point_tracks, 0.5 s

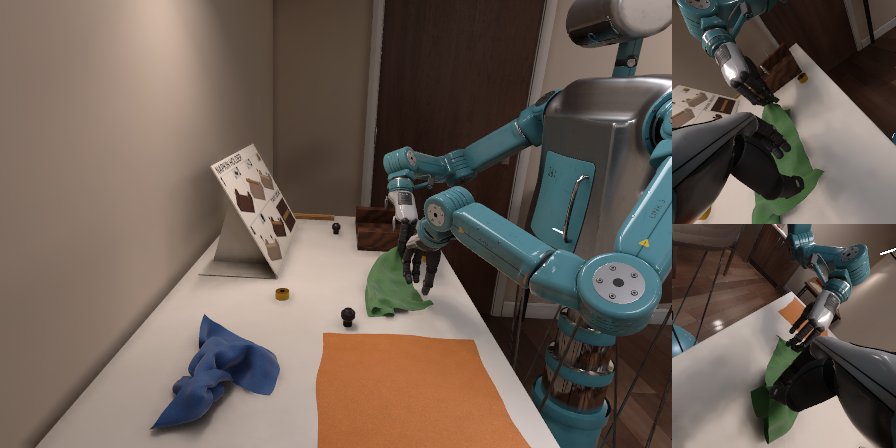R 171 58 1054, -4 95 30, -2 30 -95, 0, tips 16 38 124, 17 50 125, 4 47 125. L 180 126 911, -4 95 30, 27 30 -91, 39, tips 15 -20 124, 21 -74 126, 4 -74 125. Base. Camera 436, 4 -95 -30
0: (408.4, 199.5, 1.018)
1: (403.3, 244.8, 1.063)
2: (404.4, 247.7, 1.044)
3: (0.016, 0.038, 0.124)
4: (0.017, 0.050, 0.125)
5: (0.004, 0.047, 0.125)
10: (424.6, 228.8, 0.875)
11: (425.0, 287.8, 0.884)
12: (412.6, 276.0, 0.938)
13: (0.015, -0.020, 0.124)
14: (0.021, -0.074, 0.126)
15: (0.004, -0.074, 0.125)
base: (0.000, 0.000, 0.000)

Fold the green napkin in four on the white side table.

0: (408.4, 199.5, 1.018)
1: (403.3, 244.9, 1.063)
2: (404.4, 247.7, 1.044)
3: (0.017, 0.053, 0.118)
4: (0.020, 0.037, 0.120)
5: (0.004, 0.044, 0.123)
10: (424.1, 236.5, 0.875)
11: (423.1, 295.4, 0.883)
12: (413.4, 283.3, 0.938)
13: (0.015, -0.021, 0.125)
14: (0.021, -0.073, 0.126)
15: (0.004, -0.073, 0.125)
